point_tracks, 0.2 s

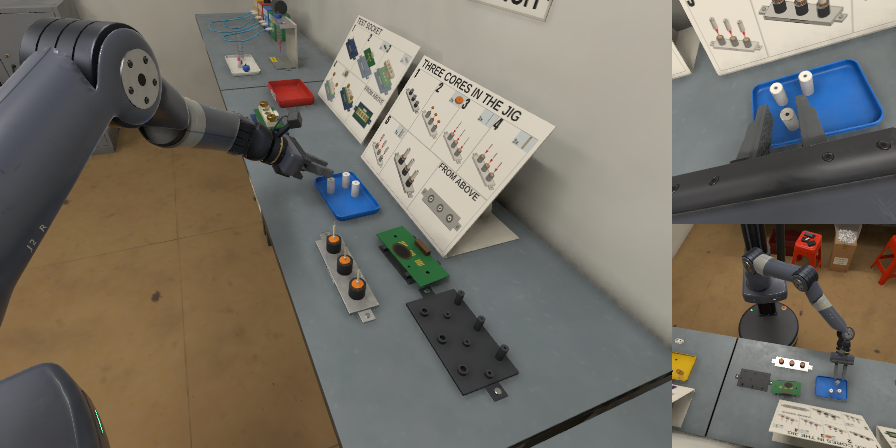R -27 -128 836, 76 21 61, 39 60 -70, 28. Base. Camera 516, 3 -76 -64
0: (278.8, 150.2, 0.762)
1: (319.8, 162.5, 0.852)
2: (327.4, 172.8, 0.819)
base: (0.000, 0.000, 0.000)

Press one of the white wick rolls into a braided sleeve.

0: (283.3, 156.7, 0.778)
1: (322.9, 168.5, 0.868)
2: (330.4, 178.8, 0.835)
